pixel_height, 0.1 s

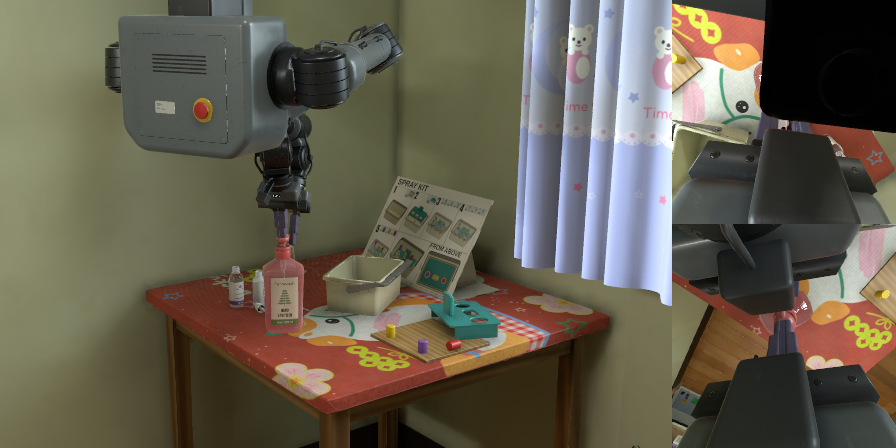R -129 558 2172, 4 96 26, 99 0 -17, 0. L -120 593 2217, -8 91 -40, -98 1 20, 17. Base. Camera 815, 0 24 97, 100 0 0

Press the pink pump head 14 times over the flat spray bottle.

R281226267500500500500 L286239222500500500483 B500500500
